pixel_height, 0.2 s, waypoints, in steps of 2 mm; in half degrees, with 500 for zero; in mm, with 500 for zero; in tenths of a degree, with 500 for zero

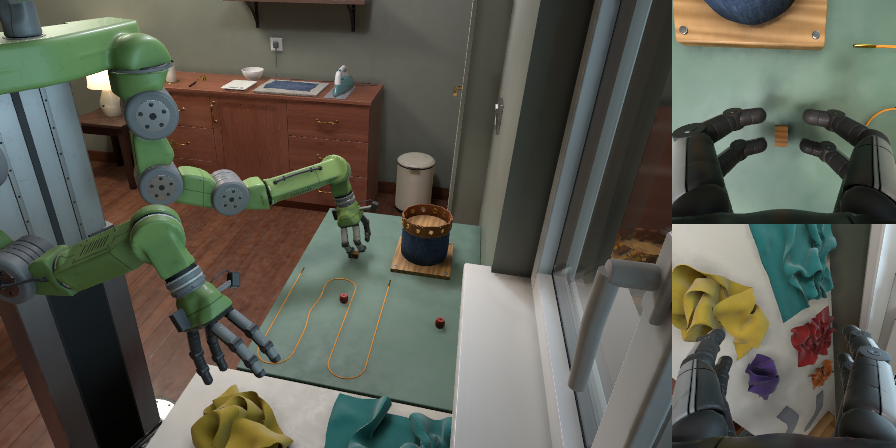R -160 610 607, 48 82 -31, 69 -57 -44, 126, tips 18 -74 147, 18 74 147, -18 74 147, -18 -74 147. L 73 798 1279, 30 95 -8, -25 0 -97, 35, tips 18 26 131, 18 -26 131, -18 -26 130, -18 26 130. Base. Camera 1638, 0 49 87, 100 0 0

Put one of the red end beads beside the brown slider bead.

R237366514500500500500t500500500i500500500m500500500r500500500 L358248428501500506500t500500500i500500500m500500500r500500500 B500500500
